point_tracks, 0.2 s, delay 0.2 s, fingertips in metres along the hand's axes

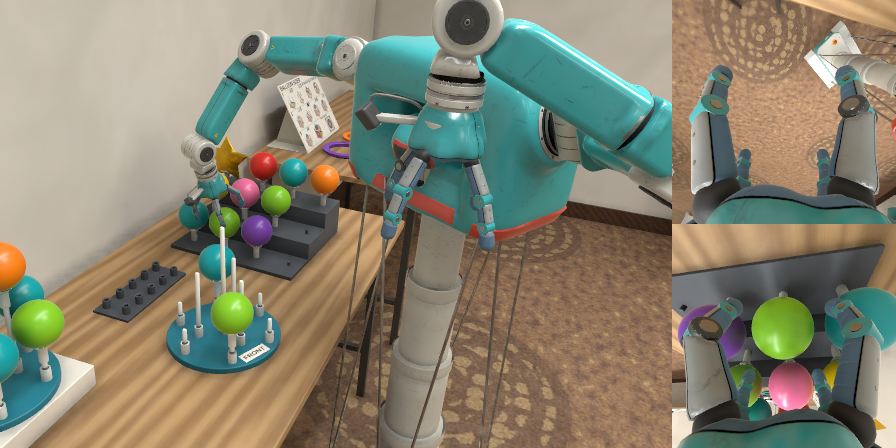R -327 -40 1698, 12 71 70, -28 -65 71, 110, tips 0 -62 123, 62 0 123, 0 62 123, -62 0 123. L 113 -11 687, -7 90 43, -62 -38 68, 126, tips 0 73 123, 73 0 123, 0 -73 123, -73 0 123. Base. Camera 1602, 7 -90 -43
0: (207.3, 176.4, 1.614)
1: (222.0, 224.1, 1.652)
2: (215.4, 194.5, 1.744)
3 thumb: (0.000, -0.062, 0.123)
4 index: (0.062, 0.000, 0.123)
5 middle: (0.000, 0.062, 0.123)
6 ring: (-0.062, 0.000, 0.123)
10: (451.0, 110.2, 0.635)
11: (390.5, 191.5, 0.737)
12: (485.8, 239.1, 0.637)
13 thumb: (0.000, 0.073, 0.123)
14 index: (0.073, 0.000, 0.123)
15 middle: (0.000, -0.073, 0.123)
16 ring: (-0.073, 0.000, 0.123)
base: (0.000, 0.000, 0.000)

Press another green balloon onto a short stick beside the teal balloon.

0: (211.7, 186.9, 1.642)
1: (225.7, 231.9, 1.685)
2: (219.7, 205.4, 1.767)
3 thumb: (0.000, -0.057, 0.123)
4 index: (0.053, 0.000, 0.123)
5 middle: (0.000, 0.053, 0.123)
6 ring: (-0.054, 0.000, 0.123)
10: (450.9, 110.3, 0.635)
11: (390.4, 191.6, 0.737)
12: (485.6, 239.2, 0.637)
